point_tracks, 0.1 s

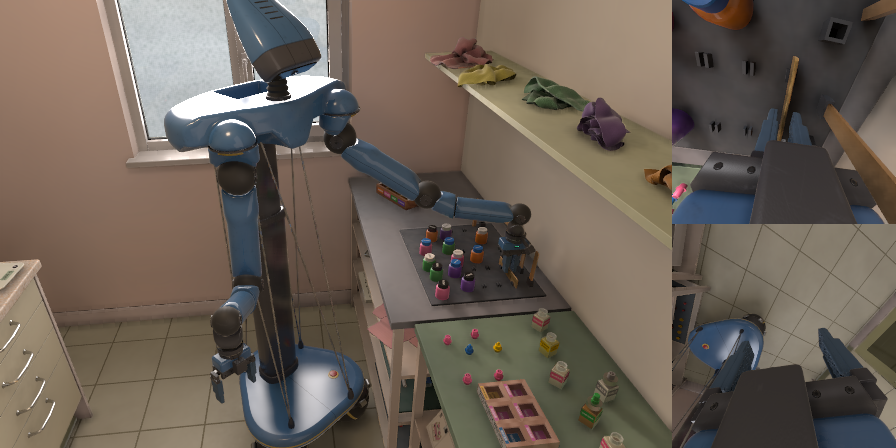R -275 448 1346, 2 90 44, -70 33 -63, 94. L 632 160 1782, 2 87 50, 100 -7 7, 20. Base. Camera 1947, -2 -87 -50
0: (230.1, 351.6, 1.294)
1: (251.9, 374.9, 1.383)
2: (217.6, 397.1, 1.310)
10: (513.6, 239.0, 1.722)
11: (513.6, 266.6, 1.783)
12: (503.0, 267.4, 1.780)
base: (0.000, 0.000, 0.000)

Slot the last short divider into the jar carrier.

0: (230.1, 351.6, 1.294)
1: (251.9, 374.9, 1.383)
2: (217.5, 397.2, 1.310)
10: (513.3, 240.2, 1.723)
11: (513.3, 267.7, 1.785)
12: (502.7, 268.5, 1.782)
